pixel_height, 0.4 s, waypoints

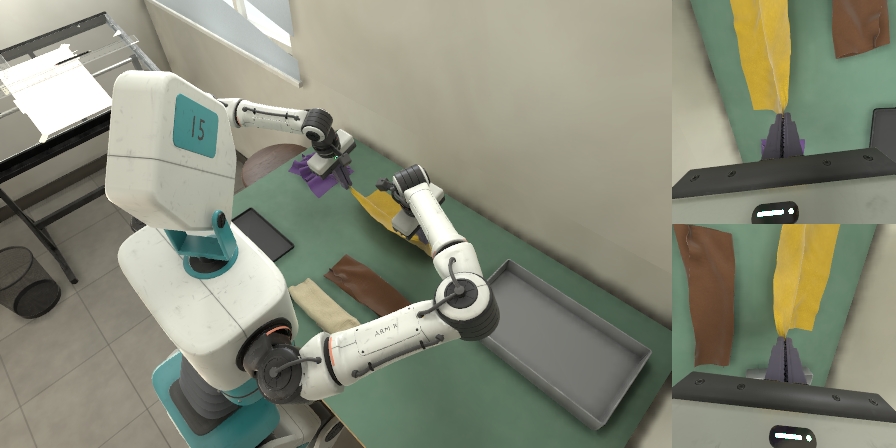R 161 865 681, 22 95 20, 70 -30 65, 2. L -36 865 891, 21 96 20, -70 29 -65, 2. Base. Camera 1025, -6 76 65, 100 7 0

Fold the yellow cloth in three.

R415249138494500506501 L337193138494500506501 B500500500
